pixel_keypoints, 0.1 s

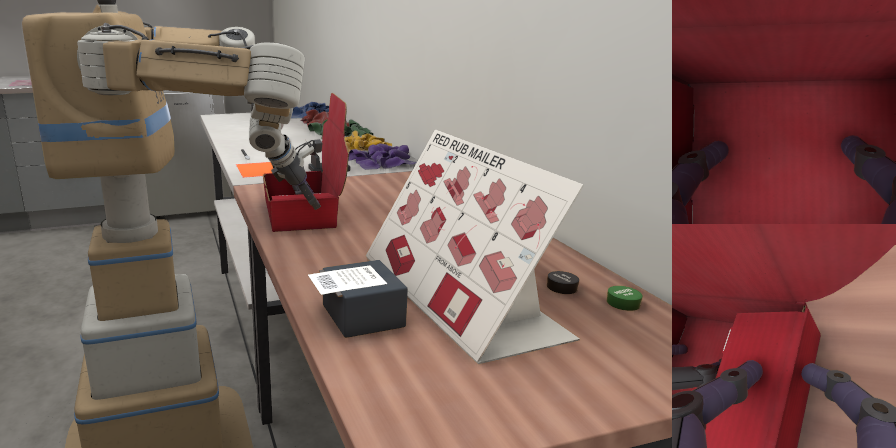R -56 -61 1374, 38 56 73, 37 64 -68, 31, tips 0 -25 147, 0 22 146. L -86 -57 1531, 34 85 40, 20 35 -92, 90, tips 0 54 146, 0 -53 147. Base. Camera 502, 0 -94 -35

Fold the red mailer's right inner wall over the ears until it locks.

R451411514475457502480471502t500502500i500499500 L450412504470484500464463505t500503500i500499501 B500500500
